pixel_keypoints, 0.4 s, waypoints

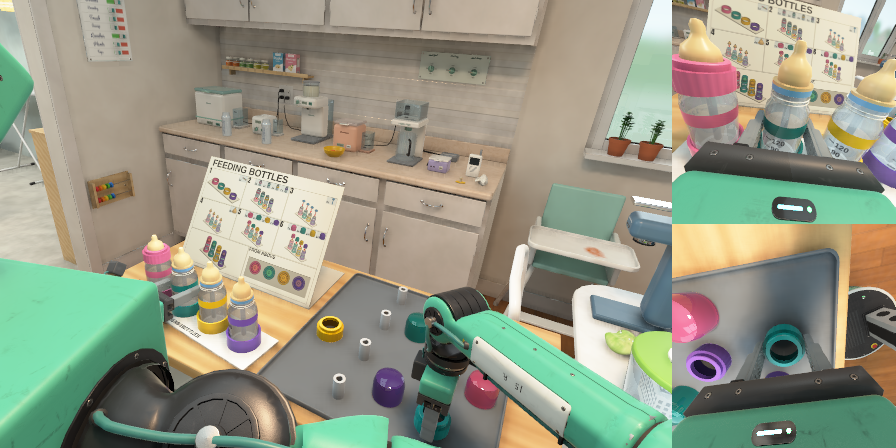R 160 320 658, -6 91 41, -46 34 -82, 56. L -334 138 886, 54 -23 81, 83 29 -48, 54. Base. Camera 585, 6 -91 -42

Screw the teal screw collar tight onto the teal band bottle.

R588642485580709484575753489 L300623500360599502341583497 B500500500
